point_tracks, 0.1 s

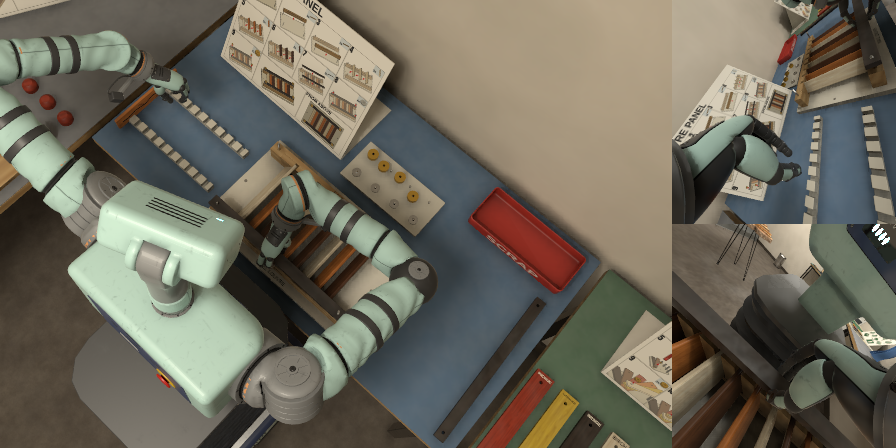R -130 72 1446, -3 34 94, -66 70 -28, 21, tips 12 23 105, 17 57 105, 3 57 105. L -359 -279 1473, -5 32 95, -100 3 -6, 5, tips 13 -26 105, 13 -52 106, 6 -36 62. Base. Camera 2305, 5 -32 -95
0: (272.8, 238.2, 1.334)
1: (282.2, 249.1, 1.452)
2: (269.4, 262.3, 1.441)
3: (0.012, 0.023, 0.105)
4: (0.017, 0.057, 0.105)
5: (0.003, 0.057, 0.105)
10: (164.5, 69.6, 1.359)
11: (169.4, 98.5, 1.472)
12: (180.8, 98.3, 1.474)
13: (0.013, -0.026, 0.105)
14: (0.013, -0.052, 0.106)
15: (0.006, -0.036, 0.062)
base: (0.000, 0.000, 0.000)

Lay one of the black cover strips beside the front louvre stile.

0: (273.2, 238.8, 1.339)
1: (280.2, 252.0, 1.455)
2: (272.2, 260.4, 1.448)
3: (0.013, 0.039, 0.100)
4: (0.018, 0.048, 0.103)
5: (0.004, 0.050, 0.103)
10: (164.6, 69.6, 1.359)
11: (169.4, 98.5, 1.472)
12: (180.9, 98.4, 1.473)
13: (0.013, -0.027, 0.105)
